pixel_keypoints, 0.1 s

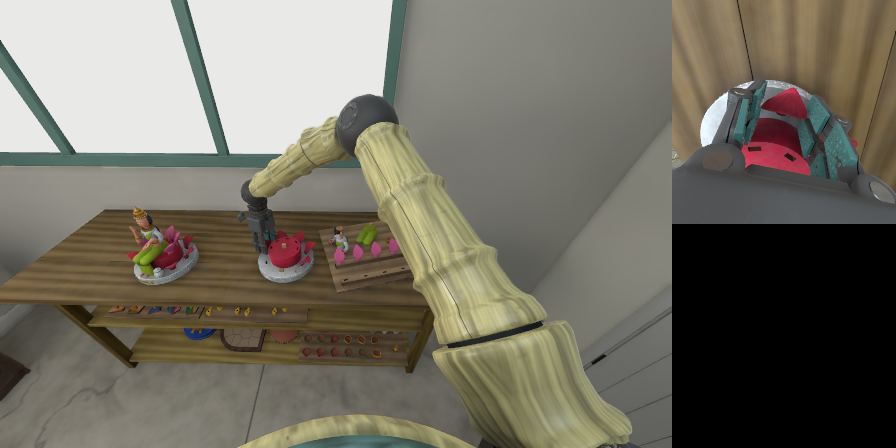R -270 79 943, -1 80 60, 39 -55 74, 50. Base. Head -19 38. Camera 701, 0 -79 -61

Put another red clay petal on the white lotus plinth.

R424492500423538496436520505
